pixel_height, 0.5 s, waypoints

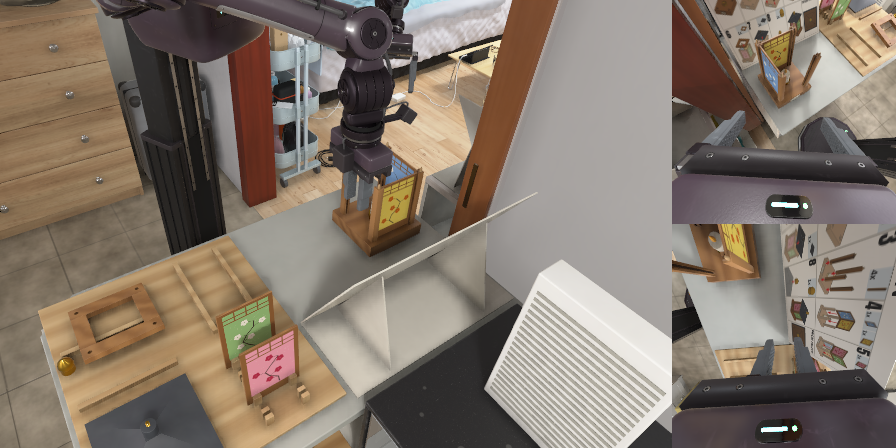R 61 547 677, 1 100 0, 57 -1 -82, 28. L 146 547 1109, -3 76 -64, -100 0 5, 110. Base. Camera 814, 3 67 74, 100 -4 0

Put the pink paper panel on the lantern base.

R291274244499501500500 L385085267 B500500500
